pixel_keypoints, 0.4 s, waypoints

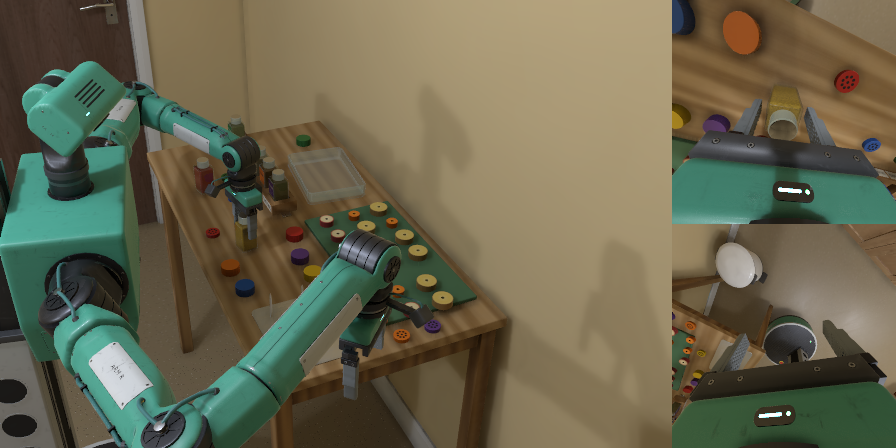R 45 223 1238, -1 83 55, -37 51 -77, 110. L -227 9 1964, -1 84 55, -56 -46 69, 64. Base. Camera 1154, 1 -83 -55

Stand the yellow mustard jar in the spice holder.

R530621500541671500513750500 L407442501404497495414511506 B500500500
